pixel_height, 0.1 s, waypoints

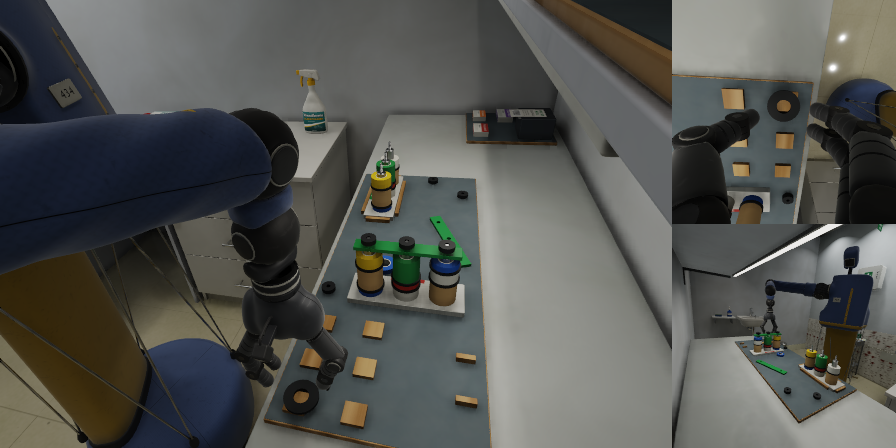R -104 513 363, -1 100 0, -96 -1 26, 63, tips 0 -44 177, 15 42 178, -15 42 178. Camera 600, -5 56 83, 100 8 0

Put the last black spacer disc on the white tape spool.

R297384057500498499501t500499500i500501500m500500500
